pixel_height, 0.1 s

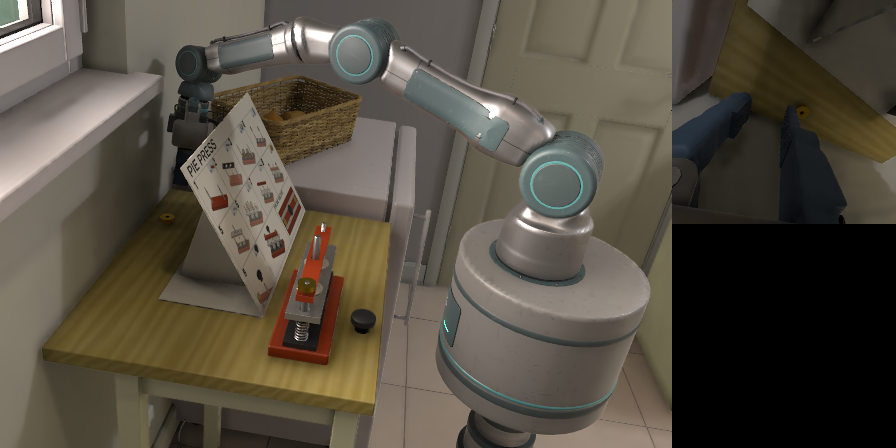R -267 631 1304, -11 97 -20, 17 -18 -97, 41. Base. Camera 710, 5 47 88, 99 -11 0

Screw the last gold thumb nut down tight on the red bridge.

R173195062505486505500 B500500500
